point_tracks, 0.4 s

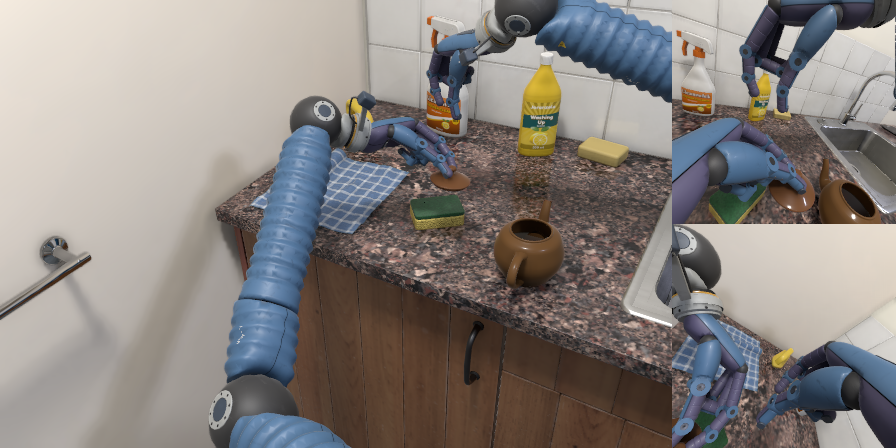R 196 -206 1091, -2 73 68, -56 -57 60, 14, tips 17 20 145, 15 65 142, 6 34 80, -9 31 70. L 187 -94 1071, 77 63 -11, -52 52 -68, 0, tips 16 -32 144, 15 -58 142, 7 -37 75, -9 -36 58. Camera 702, -7 -82 -57
0: (459.4, 39.3, 1.009)
1: (455.2, 108.6, 1.080)
2: (442.0, 99.5, 1.101)
3: (0.017, 0.020, 0.145)
4: (0.015, 0.065, 0.142)
5: (0.006, 0.034, 0.080)
6: (-0.009, 0.031, 0.070)
10: (389.9, 124.6, 1.084)
11: (442.6, 170.4, 1.064)
12: (447.4, 164.9, 1.078)
13: (0.016, -0.032, 0.144)
14: (0.015, -0.058, 0.142)
15: (0.007, -0.037, 0.075)
16: (-0.009, -0.036, 0.058)

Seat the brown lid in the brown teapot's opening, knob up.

0: (467.6, 20.8, 1.020)
1: (462.8, 90.5, 1.092)
2: (449.5, 81.7, 1.112)
3: (0.015, 0.017, 0.144)
4: (0.015, 0.066, 0.142)
5: (0.006, 0.035, 0.082)
6: (-0.009, 0.032, 0.070)
10: (432.5, 136.1, 1.034)
11: (488.8, 184.2, 1.014)
12: (493.1, 178.4, 1.028)
13: (0.015, -0.042, 0.143)
14: (0.016, -0.047, 0.138)
15: (0.007, -0.037, 0.072)
